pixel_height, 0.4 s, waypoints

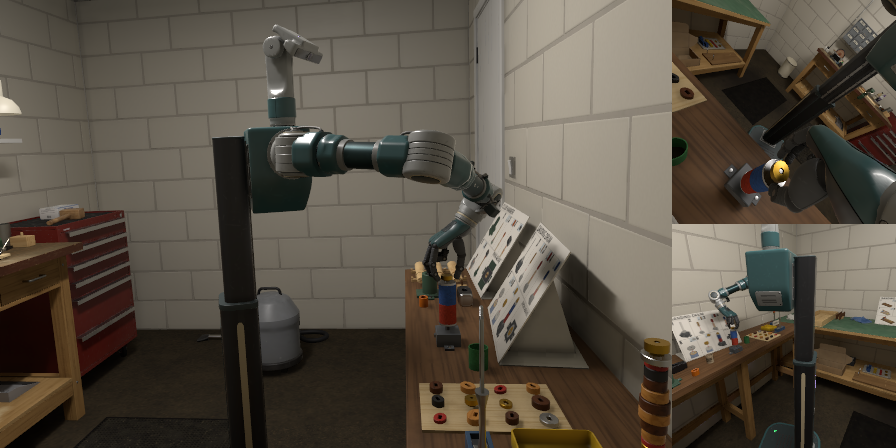R 263 335 1320, 1 100 2, -99 1 -10, 36, tips 15 21 125, 23 72 126, 6 72 125, -10 40 66, -21 39 60. Base. Camera 515, -1 14 99, 100 5 0

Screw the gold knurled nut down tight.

R446273180499430500473t500509500i500491500m500492500r500500500l500500499 B500500500
